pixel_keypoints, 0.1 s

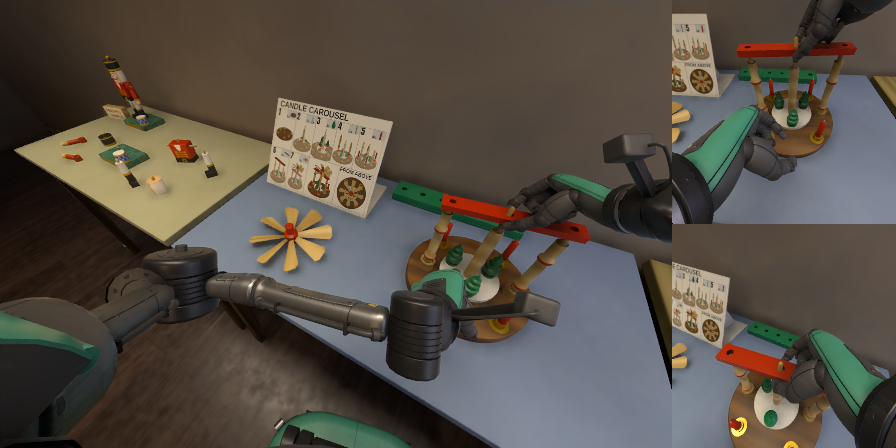R 302 -12 431, -45 42 79, 39 -70 59, 15, tips 16 26 124, 15 67 125, 7 45 63, -10 43 56, -22 42 51. L 214 148 405, 58 63 51, -14 70 -70, 19, tips 15 -23 124, 15 -71 125, 7 -44 75, -10 -40 67, -21 -39 60. Base. Head 15 41. Camera 539, -3 -69 -72

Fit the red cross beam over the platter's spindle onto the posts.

R755439522669501527669488507t502530489i505472489m500500500r500500500l500500500 L603576503633654498627615506t500500500i501500500m500500500r500500500l500500499 B500500500
